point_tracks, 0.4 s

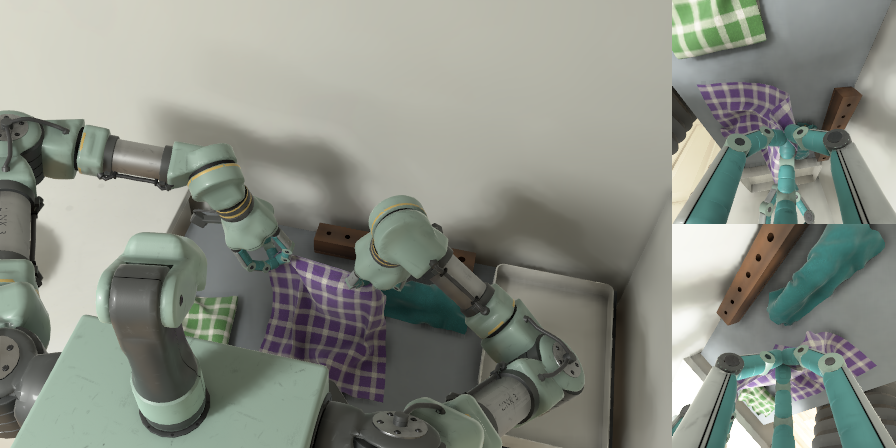R 59 88 1323, -13 34 93, -3 94 -34, 0, tips 0 -8 142, 7 0 142, -8 3 143. L -103 60 1350, 32 57 75, -22 -73 65, 0, tips 0 9 144, 1 -4 141, -8 0 143. Camera 1205, 0 -65 -76
0: (384.3, 254.4, 1.212)
1: (370.6, 270.5, 1.327)
2: (370.5, 282.2, 1.320)
3: (0.000, -0.008, 0.142)
4: (0.007, 0.000, 0.142)
5: (-0.008, 0.003, 0.143)
10: (244.2, 217.7, 1.259)
11: (272.5, 254.5, 1.356)
12: (274.5, 263.5, 1.343)
13: (0.000, 0.009, 0.144)
14: (0.001, -0.004, 0.141)
15: (-0.008, 0.000, 0.143)

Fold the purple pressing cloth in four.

0: (385.5, 250.5, 1.223)
1: (372.6, 261.0, 1.342)
2: (372.4, 280.9, 1.331)
3: (0.000, 0.008, 0.132)
4: (-0.015, -0.009, 0.125)
5: (0.016, -0.009, 0.124)
10: (247.5, 212.9, 1.271)
11: (274.3, 244.7, 1.375)
12: (278.4, 262.1, 1.350)
13: (0.000, -0.011, 0.131)
14: (-0.019, 0.011, 0.123)
15: (0.018, 0.010, 0.123)
